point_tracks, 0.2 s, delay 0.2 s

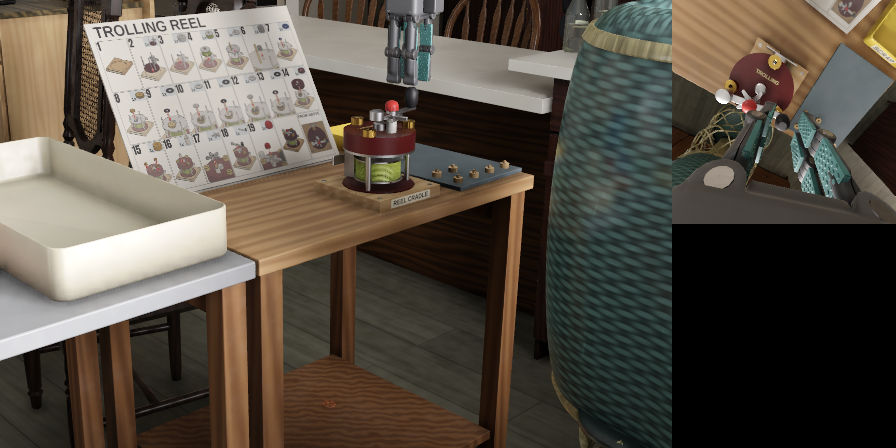R 117 -246 1561, -1 94 33, 53 -27 80, 32. Camera 473, 1 -95 -33
0: (411.0, -7.3, 1.522)
1: (400.4, 71.8, 1.540)
2: (415.7, 67.0, 1.582)

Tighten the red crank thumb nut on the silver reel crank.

0: (412.4, -3.1, 1.522)
1: (400.9, 75.8, 1.541)
2: (418.1, 71.1, 1.582)
